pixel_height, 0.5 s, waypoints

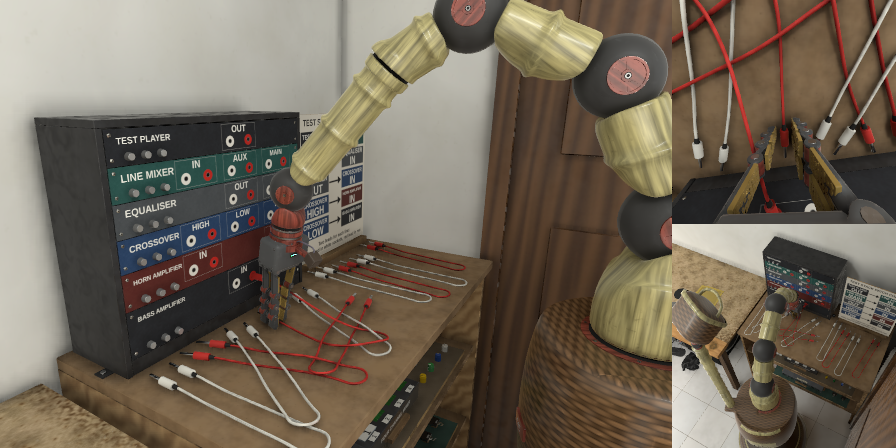R -124 437 876, -15 98 12, -63 0 -77, 24. Base. Camera 461, 0 27 96, 100 0 0

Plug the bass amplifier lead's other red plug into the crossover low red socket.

R275314020500500500476 B500500500
